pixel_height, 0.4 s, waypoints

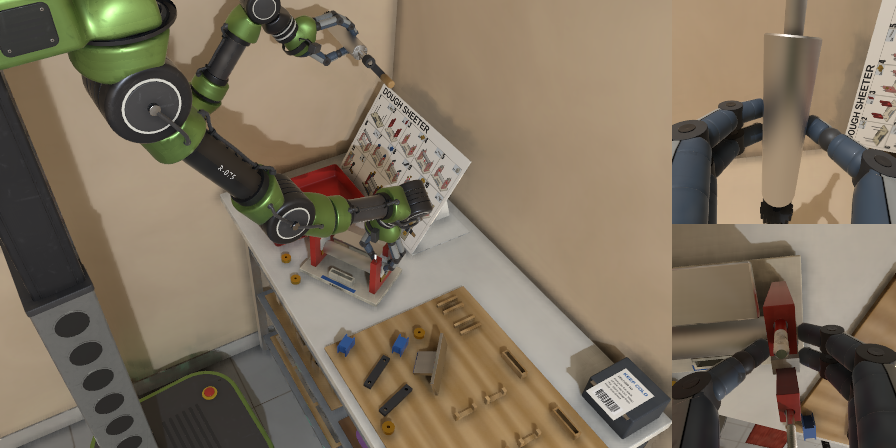R 108 1129 1059, 3 100 -2, 85 -3 -53, 21, tips 0 -19 144, 12 19 146, -12 18 146. L 22 673 1316, 88 27 38, -24 96 -11, 29, tips 0 24 144, 12 -22 146, -12 -22 146. Base. Camera 1223, 0 69 73, 100 0 0

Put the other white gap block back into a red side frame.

R382249132500499500506t500497500i500503500m500503500 L348093455491480517485t500470486i500525490m500525490 B500500500
